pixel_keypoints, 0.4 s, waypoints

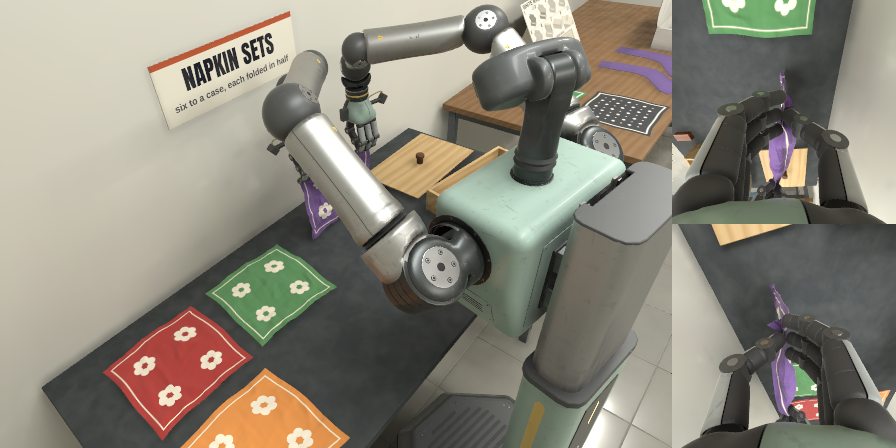R 68 -217 1337, 9 76 64, 64 45 -62, 0, tips 0 -8 144, 23 7 146, 0 10 146, -23 7 146. L -80 -131 1254, 8 75 65, -64 -46 61, 0, tips 0 8 144, 23 -7 146, 0 -9 146, -23 -6 145. Base. Camera 934, -9 -76 -64

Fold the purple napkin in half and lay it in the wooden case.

R526301463526362465530366465t500503499i500500500m500491496r500500500 L464341461469403463474407463t500497499i500500500m500508496r500500500 B500500500
